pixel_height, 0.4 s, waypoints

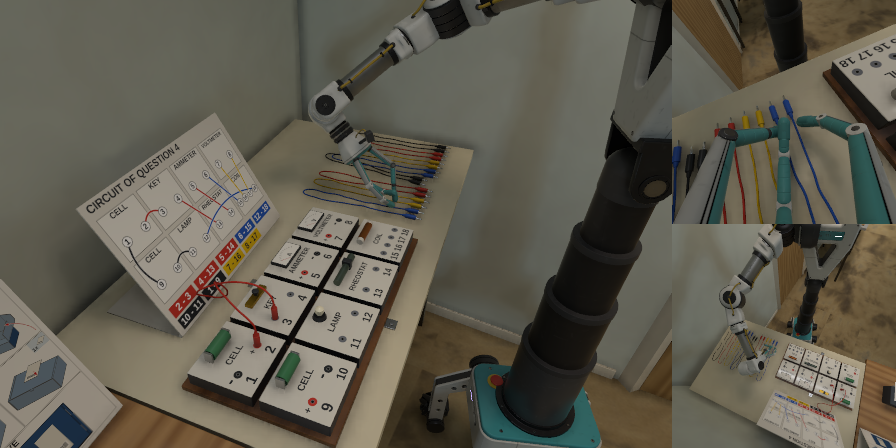R 153 677 1007, 62 70 -35, -78 52 -35, 20, tips 0 -1 198, 23 14 200, 18 -10 178. Base. Camera 711, 0 60 80, 100 0 0

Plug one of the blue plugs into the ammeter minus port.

R407212008502504500499t500501501i500500500m500500500 B500500500
